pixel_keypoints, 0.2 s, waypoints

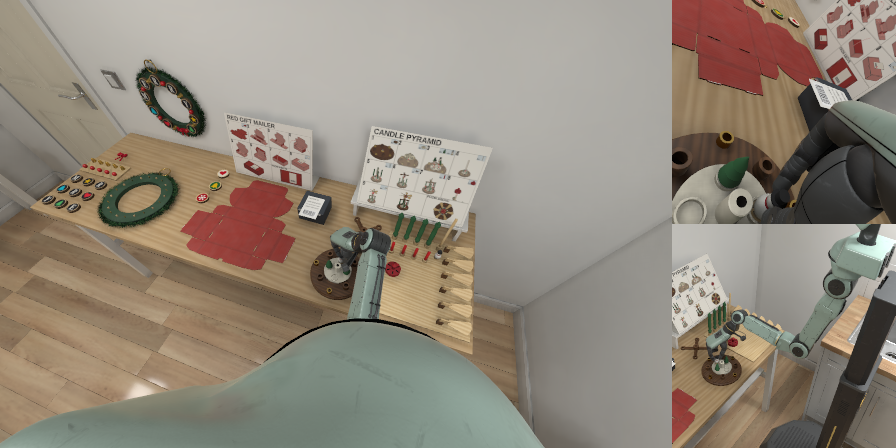R 20 116 980, -1 58 81, -60 -65 46, 8, tips 19 35 149, 22 70 150, 8 54 76, -14 52 67. Base. Camera 936, 0 -60 -80

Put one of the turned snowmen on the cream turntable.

R505519500508551497501539503t500495500i499505500m500500501r500500501
